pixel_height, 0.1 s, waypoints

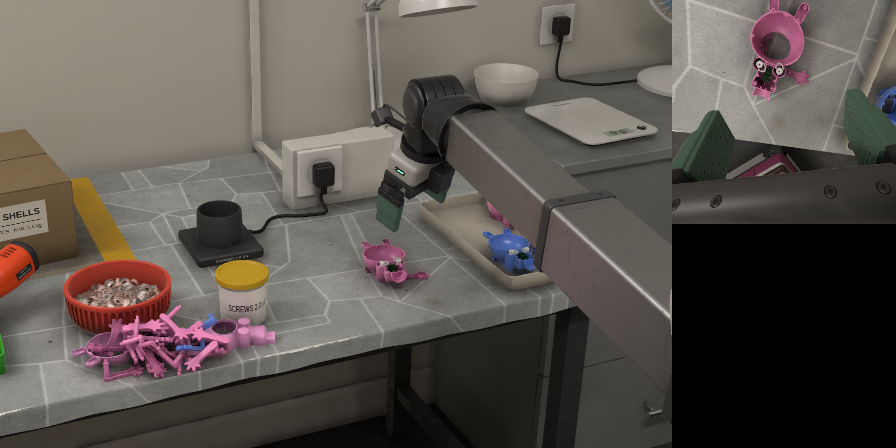R 117 669 1504, -12 95 29, 70 -13 71, 94. Camera 807, 0 42 91, 100 -1 0

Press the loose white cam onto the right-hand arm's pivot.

done
